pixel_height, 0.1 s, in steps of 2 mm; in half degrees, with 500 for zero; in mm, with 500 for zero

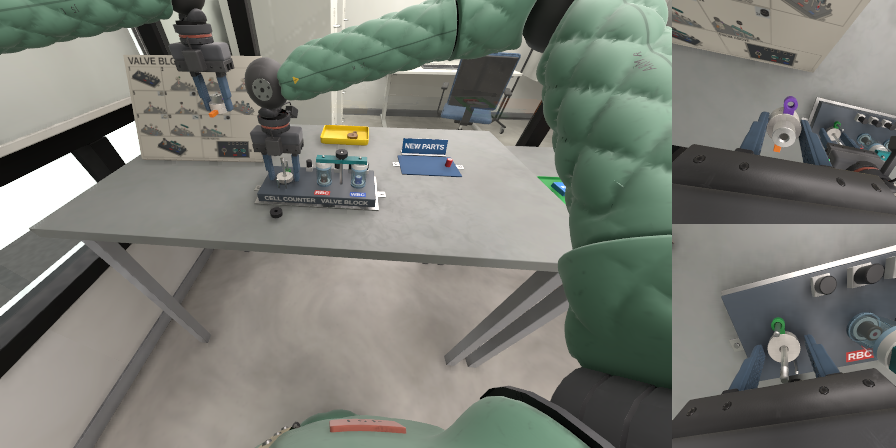R -135 319 517, 0 100 0, 100 0 -8, 56. L -293 175 610, 0 100 0, 100 0 -8, 41. Camera 1228, 0 69 72, 100 0 0

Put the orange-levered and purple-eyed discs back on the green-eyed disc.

R283173457 L218104527500500500492
